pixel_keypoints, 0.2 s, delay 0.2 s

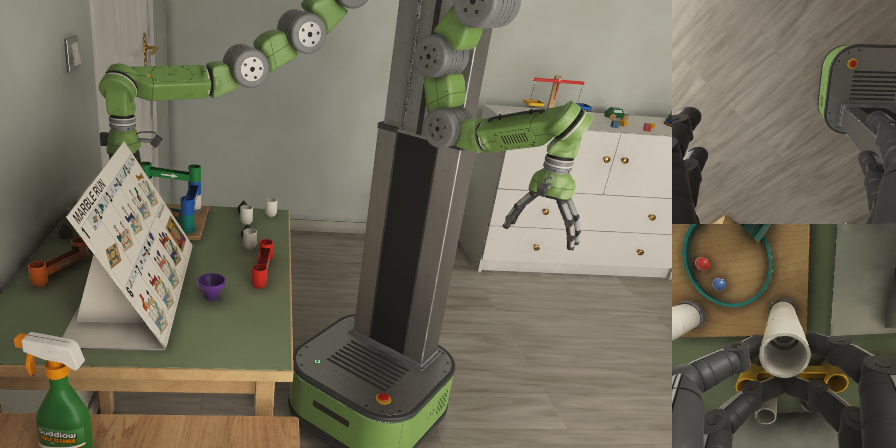R -520 -93 1463, -9 91 40, 8 41 -91, 27, tips 18 -21 146, 18 23 146, -18 6 141, -18 -5 141. L 468 17 1346, -9 91 41, -79 -31 52, 126, tips 18 74 147, 18 -74 147, -18 -74 147, -18 74 147. Base. Camera 688, 9 -91 -41

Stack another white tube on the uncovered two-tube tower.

R288375501294439503289450499t500495500i500505499m500506500r500494500 L715436500672495500734525500 B500500500
